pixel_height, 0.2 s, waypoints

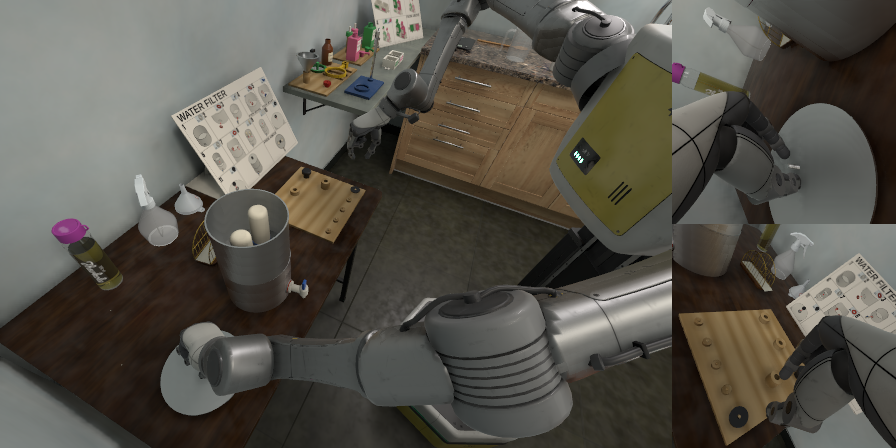R 125 547 803, -1 100 0, -98 -1 -19, 17, tips 15 27 135, 16 74 135, 7 47 80, -11 44 71. L -218 674 213, -33 93 -19, 57 3 -82, 10, tips 15 -32 135, 16 -69 135, 7 -47 80, -11 -44 71. Base. Camera 710, 6 73 68, 100 -9 0

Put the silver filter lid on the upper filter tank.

R360154163500500500499t500500500i500499501m500500500r500500500 L201363037500500500491t501493500i500505500m499500500r500500500 B500500500
